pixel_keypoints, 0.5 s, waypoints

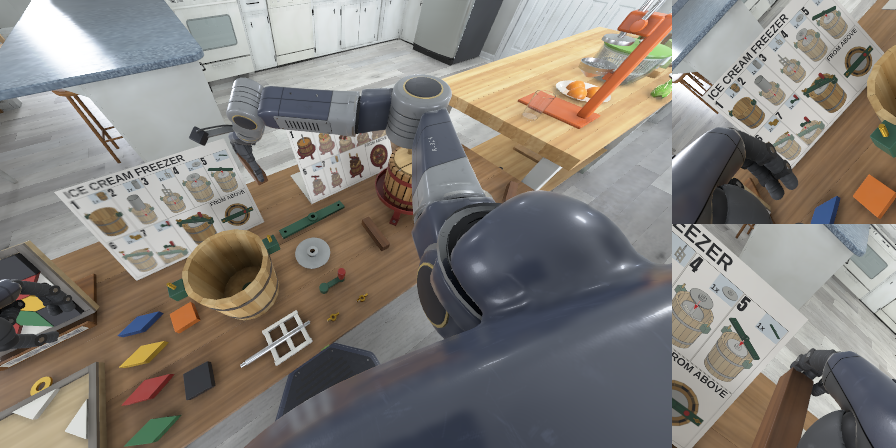R -241 -166 630, 0 58 82, -59 -66 46, 96, tips 15 -23 117, 22 118 117, 5 117 120, -12 110 120, -28 107 100. L -448 154 355, 0 58 82, 30 78 -55, 28, tips 15 -25 124, 24 -68 126, 6 -68 125, -10 -40 66, -22 -39 59. Base. Head -32 54. Camera 672, 0 -58 -81

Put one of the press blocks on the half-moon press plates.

R388332251420431280401390304t498512504i499484506m500489502r500500500 L125609499211669495224619503t500500500i500500500m500500500r500500499l500500499 B500500500
